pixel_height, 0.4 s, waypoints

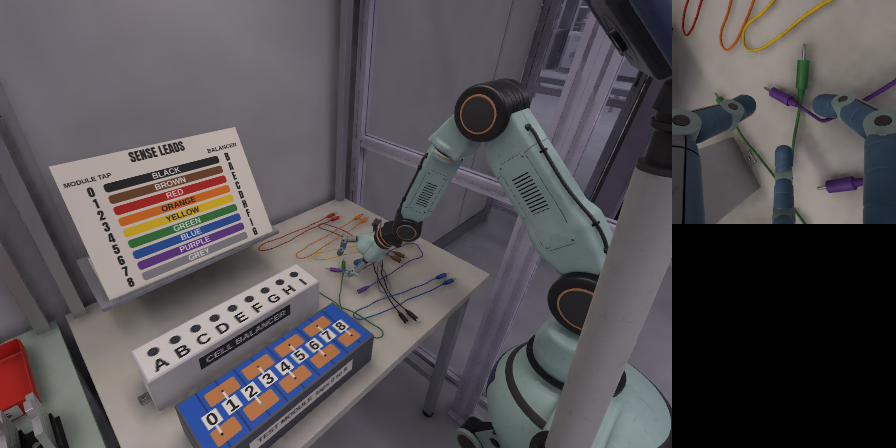R 57 687 857, -57 77 30, 62 64 -46, 56, tips 0 -35 146, 31 18 146, -31 18 147. Base. Camera 742, 2 54 84, 100 -3 0

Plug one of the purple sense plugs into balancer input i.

R346264045510478505499t500501500i500500500m500500500
